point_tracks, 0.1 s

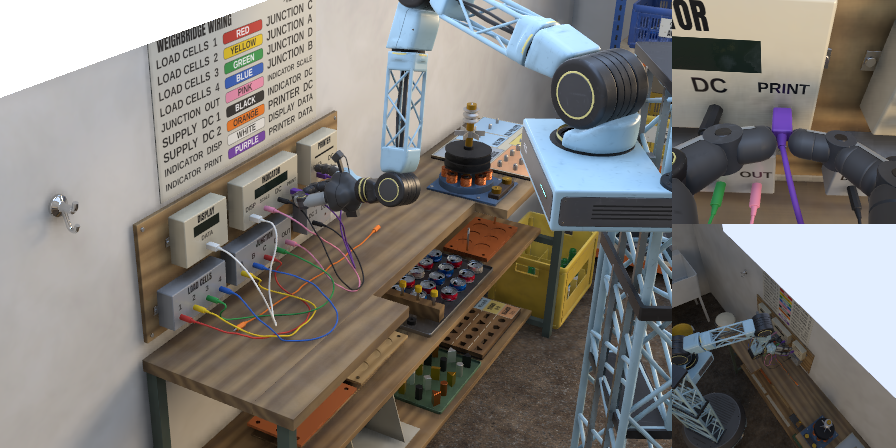R -84 -75 2410, -82 2 58, 53 -38 76, 8, tips 0 -18 159, 30 99 174, 0 13 161, -30 99 174. Base. Camera 2041, 1 -89 -45
0: (340.9, 190.5, 2.341)
1: (297.7, 194.5, 2.399)
2: (304.0, 190.4, 2.420)
3: (0.000, -0.018, 0.159)
4: (0.030, 0.099, 0.174)
5: (0.000, 0.013, 0.161)
6: (-0.030, 0.099, 0.174)
base: (0.000, 0.000, 0.000)

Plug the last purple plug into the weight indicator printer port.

0: (339.1, 189.9, 2.343)
1: (296.1, 193.6, 2.401)
2: (302.5, 189.5, 2.423)
3: (0.000, -0.018, 0.158)
4: (0.030, 0.124, 0.157)
5: (0.000, 0.016, 0.160)
6: (-0.030, 0.118, 0.161)
